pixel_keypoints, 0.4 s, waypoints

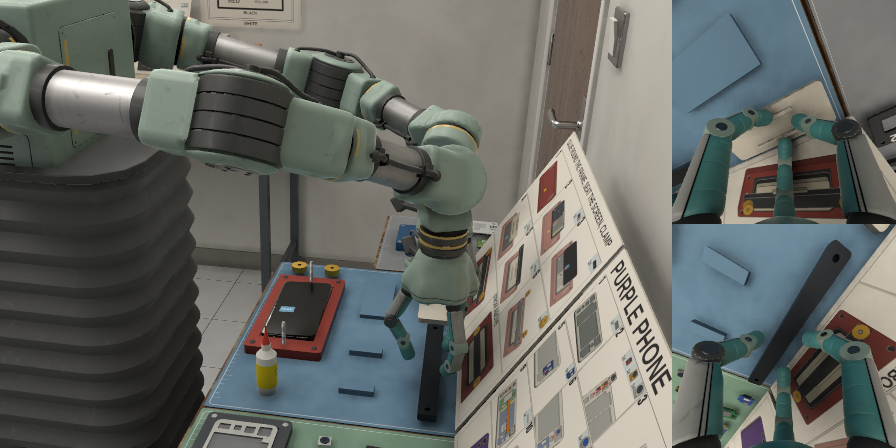R 130 168 975, -1 92 40, 99 7 -16, 50, tips 0 -33 147, 28 16 147, -29 16 147. L 167 95 1198, -2 92 40, 17 -39 91, 28, tips 0 18 145, 22 -11 146, -22 -11 146. Base. Camera 583, 2 -92 -40

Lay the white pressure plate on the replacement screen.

R603567501570685501626693500t500500500i500500500m500500500 L597438483593539477591551490t500498499i491504497m509504497 B500500500
